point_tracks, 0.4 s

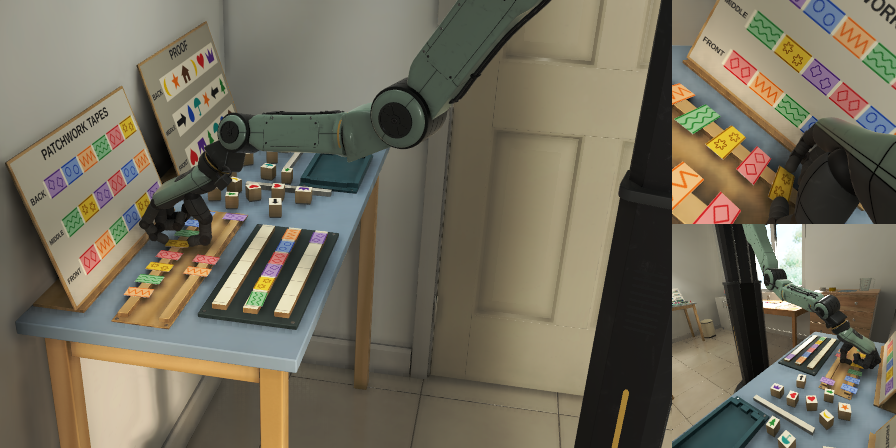R -302 40 1648, -4 90 43, -99 -9 10, 21, tips 22 27 128, 23 83 130, 8 52 86, -13 49 76. Base. Camera 1565, 3 -90 -43
0: (174.6, 186.3, 1.596)
1: (187.9, 244.9, 1.645)
2: (166.9, 242.9, 1.650)
3: (0.022, 0.027, 0.128)
4: (0.023, 0.083, 0.130)
5: (0.008, 0.052, 0.086)
6: (-0.013, 0.049, 0.076)
base: (0.000, 0.000, 0.000)

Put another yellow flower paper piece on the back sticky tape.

0: (182.7, 177.6, 1.593)
1: (193.7, 237.3, 1.640)
2: (174.7, 234.1, 1.648)
3: (0.023, 0.028, 0.128)
4: (0.023, 0.082, 0.130)
5: (0.008, 0.052, 0.084)
6: (-0.013, 0.049, 0.075)
